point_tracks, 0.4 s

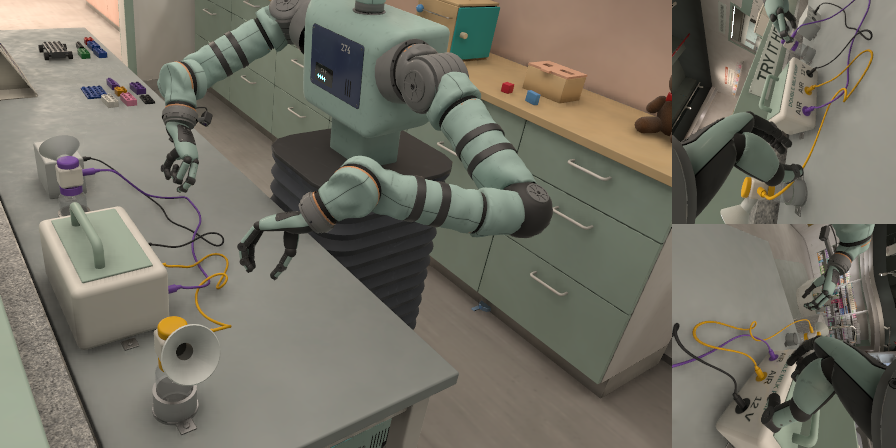R -306 -70 1135, -45 86 23, 56 47 -69, 29, tips 13 10 91, 13 68 91, 5 37 62. L -114 70 959, -32 91 25, 94 34 -4, 26, tips 12 -20 105, 18 -59 105, 4 -59 105. Base. Camera 708, 11 -86 -51
0: (196.8, 127.6, 1.108)
1: (166.4, 180.0, 1.152)
2: (176.2, 191.2, 1.118)
3: (0.013, 0.010, 0.091)
4: (0.013, 0.068, 0.091)
5: (0.005, 0.037, 0.062)
10: (285.6, 196.8, 0.930)
11: (276.2, 272.2, 0.958)
12: (248.9, 262.1, 0.960)
13: (0.012, -0.020, 0.105)
14: (0.018, -0.059, 0.105)
15: (0.004, -0.059, 0.105)
base: (0.000, 0.000, 0.000)

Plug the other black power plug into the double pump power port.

0: (196.9, 125.8, 1.106)
1: (166.7, 178.3, 1.150)
2: (176.6, 189.6, 1.116)
3: (0.012, 0.010, 0.091)
10: (285.3, 196.8, 0.929)
11: (276.0, 272.2, 0.958)
12: (248.6, 262.1, 0.960)
